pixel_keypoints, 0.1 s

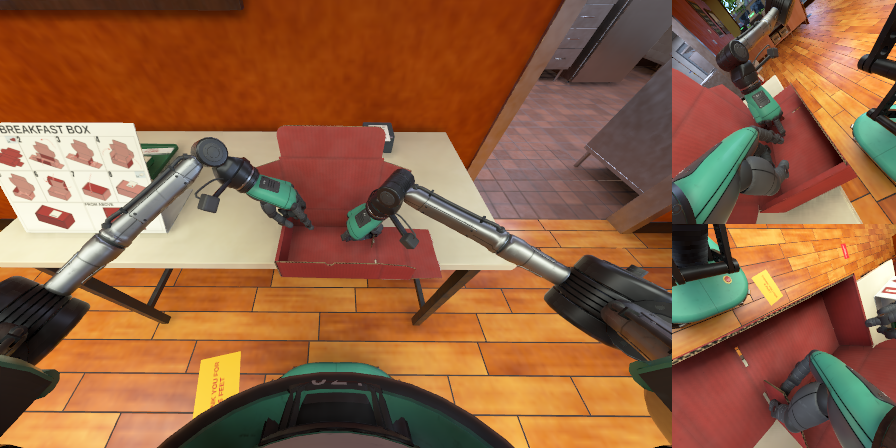R 94 31 630, 34 23 91, -88 41 23, 25, tips 20 31 124, 18 44 123, 2 98 124, -10 43 56, -22 42 51. L -120 3 545, 1 62 78, -100 4 -2, 4, tips 17 -56 117, 21 -106 124, 6 -44 74, -13 -68 122, -21 -39 59. Base. Head 0 48. Camera 1348, 0 -62 -79

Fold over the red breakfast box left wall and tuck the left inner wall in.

R521505517538515513528522509t500528488i503481490m500508501r500499500l500500501 L441441505448497504455497505t499501500i500500501m500500500r501500500 B500500500
